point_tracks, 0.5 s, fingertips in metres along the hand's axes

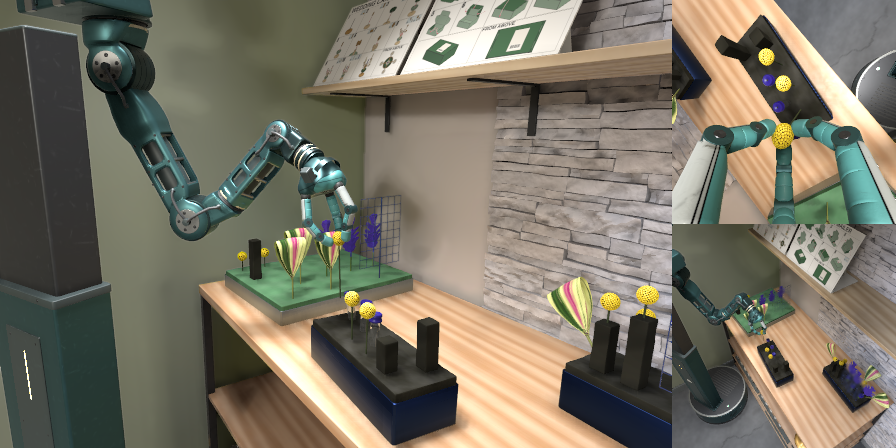R 3 26 903, 28 96 -5, -70 24 68, 20, tips 0 -19 151, 16 9 151, -16 9 152. Base. Camera 489, 1 -98 -21
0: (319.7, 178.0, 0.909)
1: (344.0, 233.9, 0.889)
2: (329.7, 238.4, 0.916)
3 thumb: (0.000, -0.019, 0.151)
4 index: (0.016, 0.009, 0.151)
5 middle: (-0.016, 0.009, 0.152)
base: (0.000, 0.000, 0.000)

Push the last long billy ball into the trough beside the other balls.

0: (318.9, 197.5, 0.905)
1: (340.3, 254.9, 0.888)
2: (331.5, 257.4, 0.906)
3 thumb: (0.000, -0.012, 0.148)
4 index: (0.006, 0.001, 0.145)
5 middle: (-0.005, 0.001, 0.146)
